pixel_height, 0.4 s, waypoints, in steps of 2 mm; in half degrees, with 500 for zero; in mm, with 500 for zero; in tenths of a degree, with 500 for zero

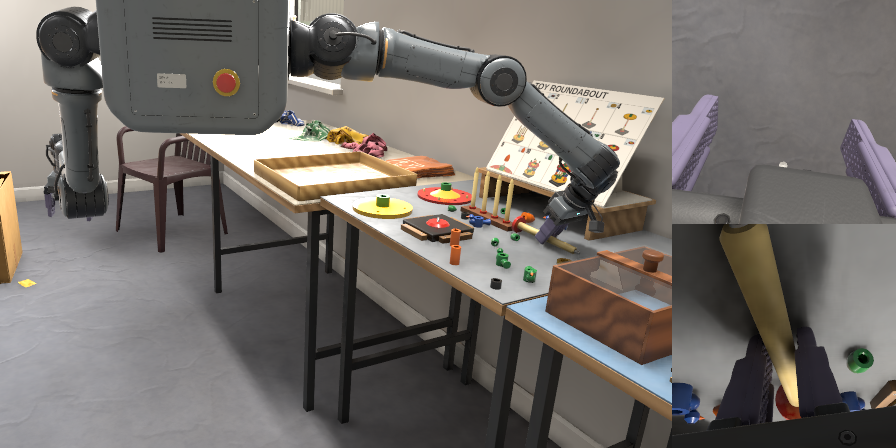R 538 483 1380, -27 87 42, -85 0 -53, 21. L -734 546 1608, -13 97 20, 99 11 7, 94. Base. Camera 1300, 1 32 95, 100 -4 0

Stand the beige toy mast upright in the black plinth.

R546232413499500500479 L070212377 B500500500
